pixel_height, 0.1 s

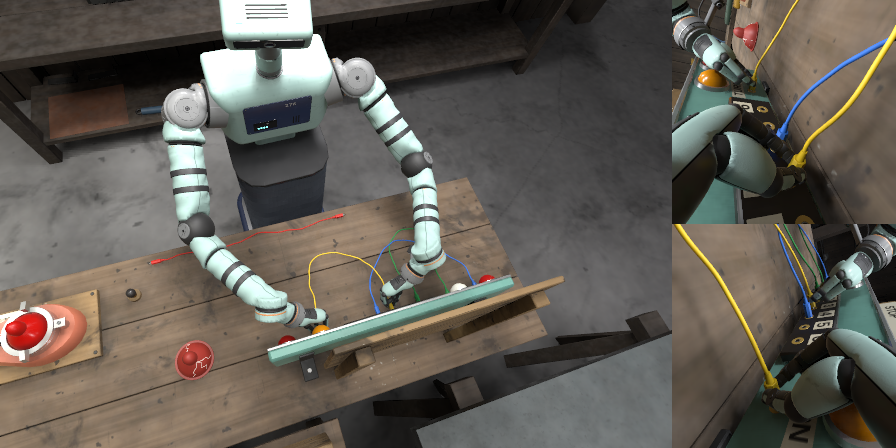R 33 1071 165, 18 89 -43, 95 -4 32, 0, tips 15 32 103, 13 50 105, 6 38 53. L 240 1072 245, 12 90 -43, 94 3 34, 0, tips 13 -30 105, 15 -48 105, 5 -37 53. Base. Camera 1128, 7 91 42, 100 -8 0

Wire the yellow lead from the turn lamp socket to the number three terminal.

R318333054500500500500t499521491i504478490m500500500 L390305054500500500500t501475489i503524488m500500500 B500500500
